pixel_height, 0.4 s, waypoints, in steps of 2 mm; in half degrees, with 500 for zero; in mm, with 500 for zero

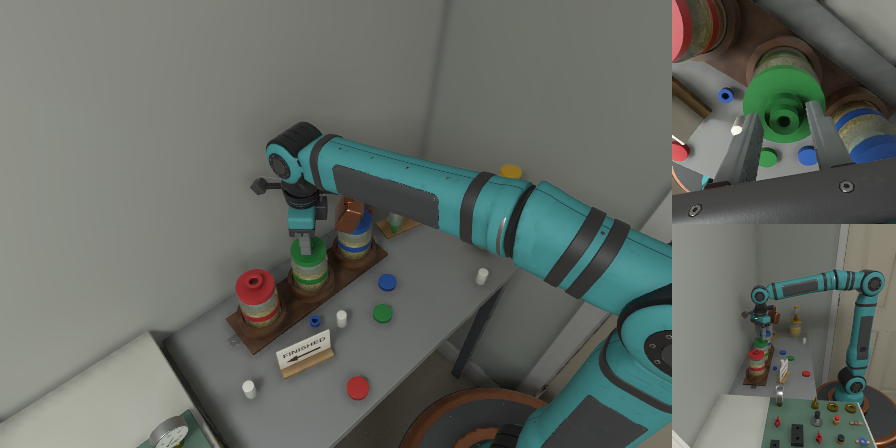R -71 649 557, 0 100 0, 3 0 100, 38. Camera 1595, -1 73 68, 100 2 0

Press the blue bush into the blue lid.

R306238485500505506500
